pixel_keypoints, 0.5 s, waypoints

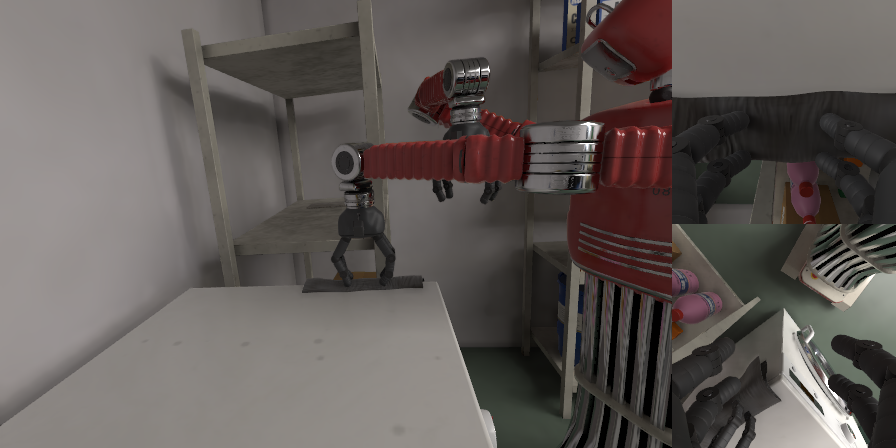R 280 -63 742, 9 97 22, 72 9 -69, 76, tips 18 -46 146, 18 46 147, -18 46 147, -18 -46 147. L 62 109 715, 10 97 21, -98 6 17, 56, tips 18 36 147, 18 -36 147, -18 -36 147, -18 36 147. Camera 1130, -9 -97 -21

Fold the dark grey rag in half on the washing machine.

R628370500608454497649456504t500500500i500500500m500500500r500500500 L524494502t500500500i500500500m500499499r500501499
